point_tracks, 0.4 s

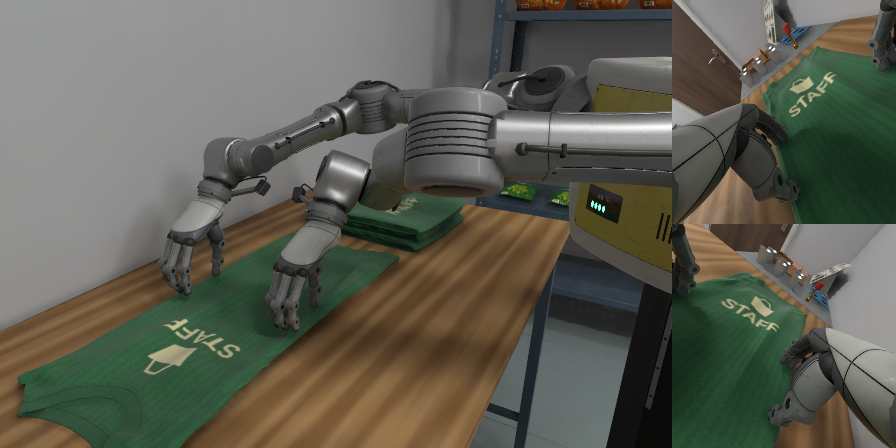R -250 100 955, -1 94 33, -53 28 -80, 67, tips 12 9 134, 25 92 136, 7 93 135, -11 93 131. L -64 140 849, -1 95 33, 53 -27 81, 66, tips 12 -10 134, 25 -92 135, 7 -92 135, -12 -92 132. Base. Camera 475, 0 -93 -36
0: (195.3, 215.4, 0.915)
1: (216.9, 268.6, 0.990)
2: (182.4, 285.5, 0.920)
3: (0.012, 0.009, 0.134)
4: (0.025, 0.092, 0.136)
5: (0.007, 0.093, 0.135)
6: (-0.011, 0.093, 0.131)
10: (295.2, 240.1, 0.810)
11: (310.7, 298.0, 0.884)
12: (279.9, 319.2, 0.815)
13: (0.012, -0.010, 0.134)
14: (0.025, -0.092, 0.135)
15: (0.007, -0.092, 0.135)
16: (-0.012, -0.092, 0.132)
base: (0.000, 0.000, 0.000)

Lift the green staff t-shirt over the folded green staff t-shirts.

0: (196.8, 228.5, 0.924)
1: (218.1, 280.3, 0.999)
2: (183.7, 298.0, 0.928)
5: (0.006, 0.092, 0.135)
10: (296.1, 254.3, 0.819)
11: (311.3, 310.3, 0.894)
12: (280.9, 332.4, 0.824)
13: (0.012, -0.010, 0.133)
